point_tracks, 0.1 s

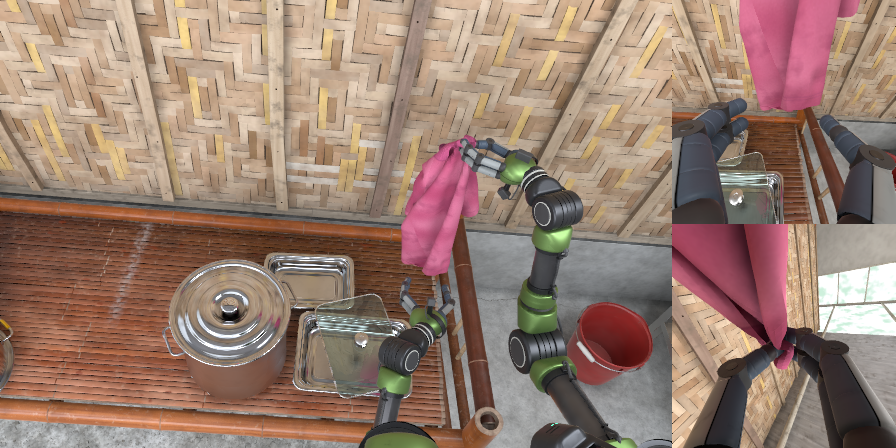R 286 -169 1297, -87 -44 24, -48 62 -61, 0, tips 0 -3 145, 12 3 146, -12 5 148. L 232 164 1533, 7 -65 75, 99 12 1, 80, tips 0 49 146, 12 -48 147, -12 -48 147. Camera 1783, 7 -59 -80
0: (518.3, 168.2, 1.268)
1: (468.1, 143.0, 1.303)
2: (464.9, 148.0, 1.291)
3: (0.000, -0.003, 0.145)
4: (0.012, 0.003, 0.146)
5: (-0.012, 0.005, 0.148)
10: (427.3, 322.8, 1.442)
11: (444.5, 288.8, 1.533)
12: (405.9, 284.2, 1.533)
13: (0.000, 0.049, 0.146)
14: (0.012, -0.048, 0.147)
15: (-0.012, -0.048, 0.147)

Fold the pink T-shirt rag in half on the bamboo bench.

0: (519.8, 165.2, 1.268)
1: (468.2, 141.7, 1.300)
2: (465.4, 147.0, 1.287)
3: (0.000, 0.026, 0.126)
4: (0.012, -0.018, 0.134)
5: (-0.012, -0.021, 0.133)
10: (416.8, 336.6, 1.431)
11: (439.5, 301.8, 1.514)
12: (400.4, 294.3, 1.519)
13: (0.000, 0.050, 0.146)
14: (0.012, -0.048, 0.146)
15: (-0.012, -0.049, 0.146)
